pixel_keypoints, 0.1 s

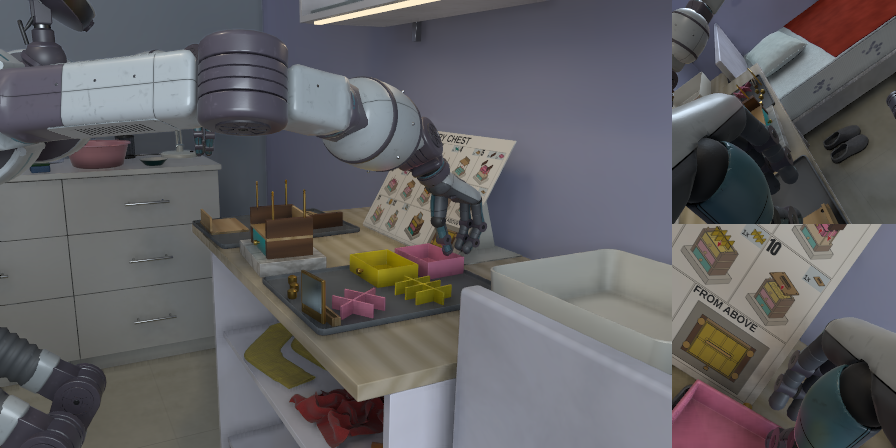R 249 43 1248, 4 97 25, 88 -15 44, 18, tips 22 38 153, 34 77 154, 9 77 155. L -348 -198 1563, 1 98 18, -36 -16 92, 23, tips 21 -37 153, 33 -80 155, 9 -80 154. Base. Camera 388, 0 -97 -23

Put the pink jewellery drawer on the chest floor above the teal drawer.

R618450502608536500626531503t500500500i500500500m500500500 L364315500365385502368386498t500500500i500500500m500499499 B500500500
